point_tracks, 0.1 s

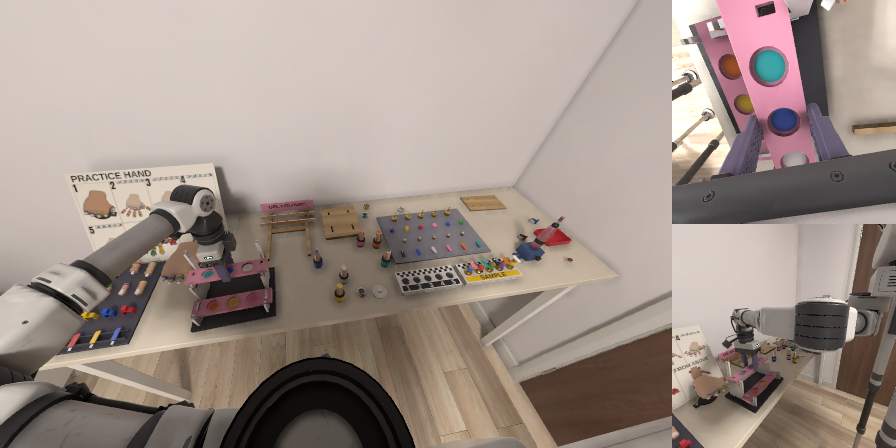R -299 126 618, 2 78 62, -21 -61 77, 46. Base. Head -10 45. Camera 627, 0 -71 -71
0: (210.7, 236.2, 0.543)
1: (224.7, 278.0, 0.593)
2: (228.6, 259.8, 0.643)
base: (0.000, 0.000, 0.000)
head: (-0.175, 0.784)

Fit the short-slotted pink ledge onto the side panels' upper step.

0: (211.4, 237.8, 0.546)
1: (225.7, 277.6, 0.600)
2: (228.9, 262.1, 0.643)
